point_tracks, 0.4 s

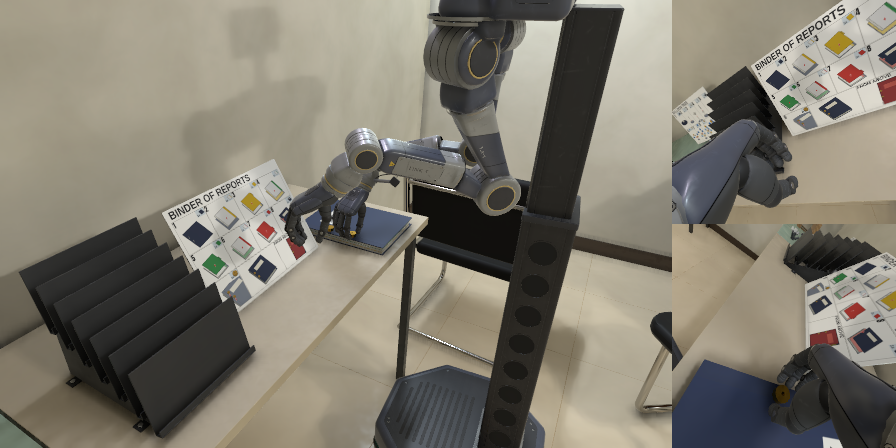R 52 27 1443, 1 88 47, -70 34 -63, 29, tips 15 25 125, 21 69 126, 4 69 125, -13 69 121, -28 72 110. L -55 27 1019, 1 89 47, 98 8 -17, 20, tips 15 -29 124, 21 -64 126, 4 -64 125, -12 -65 122, -28 -67 109. Base. Camera 739, -1 -88 -47
0: (352.3, 196.3, 1.387)
1: (357.2, 228.9, 1.459)
2: (346.4, 234.5, 1.428)
3: (0.015, 0.025, 0.125)
4: (0.021, 0.069, 0.126)
5: (0.004, 0.069, 0.125)
6: (-0.013, 0.069, 0.121)
7: (-0.028, 0.072, 0.110)
10: (308.0, 184.7, 0.963)
11: (319.0, 236.3, 1.016)
12: (301.1, 234.8, 1.023)
13: (0.015, -0.029, 0.124)
14: (0.021, -0.064, 0.126)
15: (0.004, -0.064, 0.125)
16: (-0.012, -0.065, 0.122)
17: (-0.028, -0.067, 0.109)
base: (0.000, 0.000, 0.000)

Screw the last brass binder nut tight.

0: (352.2, 196.1, 1.389)
1: (353.1, 228.7, 1.461)
2: (350.4, 234.3, 1.429)
3: (0.015, 0.031, 0.125)
4: (0.021, 0.062, 0.126)
5: (0.004, 0.064, 0.125)
6: (-0.013, 0.065, 0.121)
7: (-0.028, 0.065, 0.110)
10: (307.9, 184.7, 0.964)
11: (318.7, 236.2, 1.016)
12: (301.1, 234.7, 1.023)
13: (0.015, -0.030, 0.124)
14: (0.021, -0.065, 0.126)
